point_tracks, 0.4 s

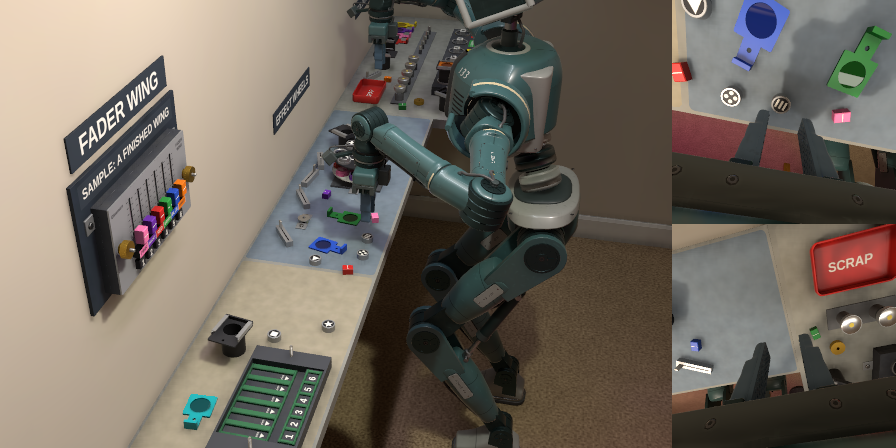R 122 -450 2375, 1 85 52, 23 -51 83, 32. L 69 -27 1852, 0 85 53, 24 -51 82, 32. Base. Camera 1885, 0 -85 -53
0: (379.8, 18.9, 2.312)
1: (377.1, 64.4, 2.353)
2: (380.7, 57.8, 2.396)
10: (367.9, 161.5, 1.789)
11: (369.4, 204.6, 1.874)
12: (364.2, 216.7, 1.831)
base: (0.000, 0.000, 0.000)

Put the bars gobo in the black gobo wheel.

0: (379.7, 18.9, 2.312)
1: (377.1, 64.4, 2.353)
2: (380.7, 57.7, 2.397)
10: (368.0, 175.1, 1.801)
11: (369.4, 217.3, 1.886)
12: (364.3, 229.6, 1.843)
